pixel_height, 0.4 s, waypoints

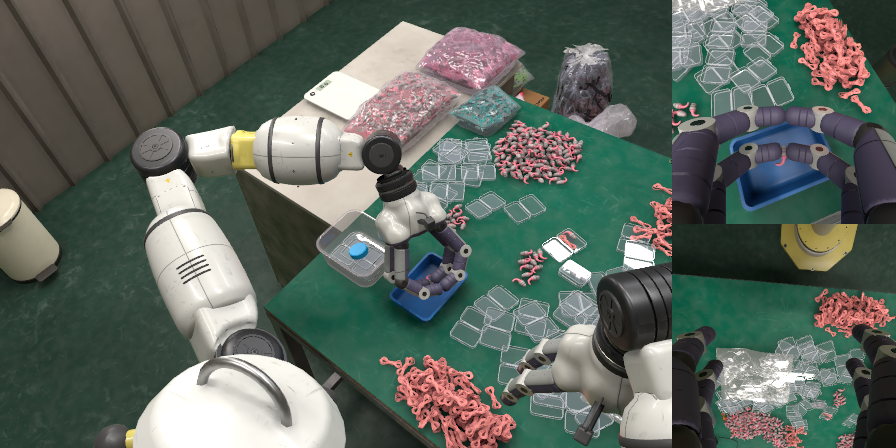R 258 918 328, 0 100 0, -80 0 61, 202, tips 29 -117 235, 29 116 235, -29 116 235, -29 -116 235. L 70 1125 715, 28 79 -54, -89 0 -46, 0, tips 29 13 210, 29 -11 211, -29 -15 211, -29 16 211. Camera 1197, -11 77 63, 99 14 0

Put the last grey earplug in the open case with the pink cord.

R589420280t500500500i500500500m500500500r500500500 L462271107500500500500t500499500i500502500m500502499r500498499
